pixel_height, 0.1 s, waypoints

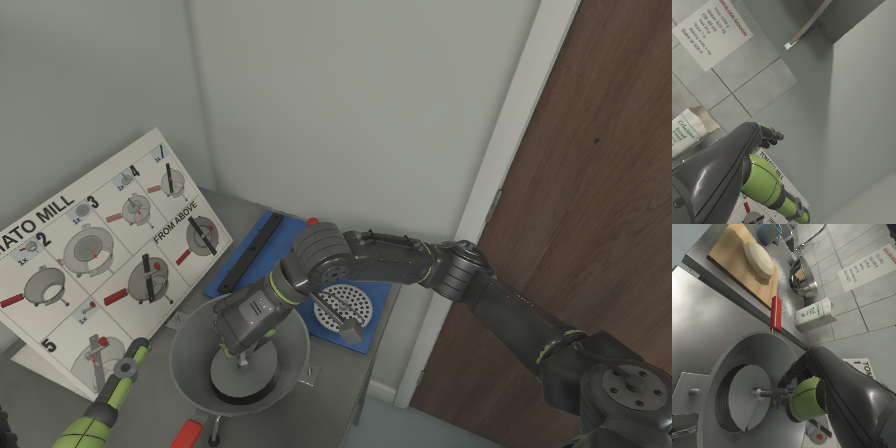R -106 588 345, -24 93 26, -76 -1 -65, 1, tips 13 35 124, 16 57 125, 7 45 63, -10 43 56, -22 42 51. L -197 314 169, -13 -12 98, 98 10 15, 96, tips 15 12 123, 21 -106 124, 4 -106 125, -13 -107 122, -28 -104 102. Camera 727, 5 68 73, 100 -7 0

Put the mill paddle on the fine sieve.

R241345134499500499499t504513496i502486495m500500500r500500500l501499501 L056354413500500500500
